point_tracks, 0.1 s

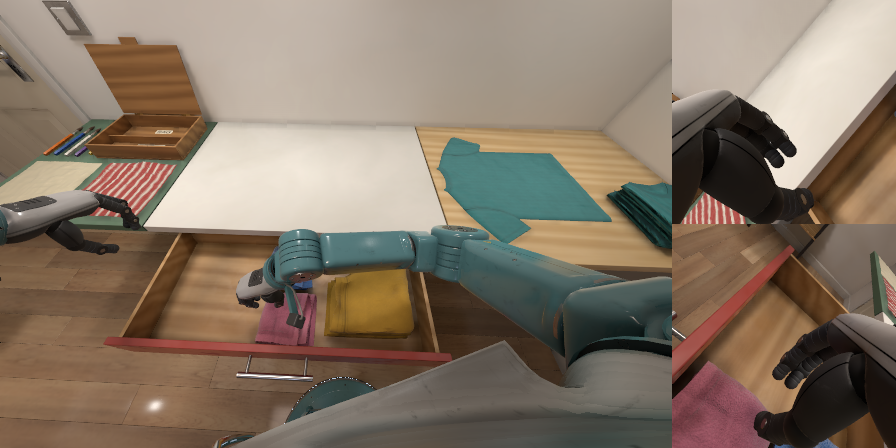R -156 177 505, 3 62 79, -100 -5 8, 35, tips 15 23 124, 21 72 125, 5 74 125. L -394 21 410, 5 48 88, -27 85 -45, 33, tips 15 -23 124, 21 -71 126, 4 -71 126. Base. Head -17 52. Camera 620, 0 -62 -79
0: (248.3, 279.3, 0.411)
1: (277.9, 302.7, 0.503)
2: (254.1, 300.7, 0.507)
3: (0.015, 0.023, 0.124)
4: (0.021, 0.072, 0.125)
5: (0.005, 0.074, 0.125)
10: (41.0, 196.1, 0.305)
11: (109.0, 247.5, 0.398)
12: (129.5, 222.0, 0.422)
13: (0.015, -0.023, 0.124)
14: (0.021, -0.071, 0.126)
15: (0.004, -0.071, 0.126)
base: (0.000, 0.000, 0.000)
head: (-0.298, 0.907)

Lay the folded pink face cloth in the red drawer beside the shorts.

0: (251.7, 290.7, 0.425)
1: (277.9, 311.1, 0.518)
2: (256.7, 309.6, 0.521)
3: (0.015, 0.025, 0.125)
4: (0.021, 0.070, 0.125)
5: (0.005, 0.070, 0.125)
head: (-0.297, 0.907)
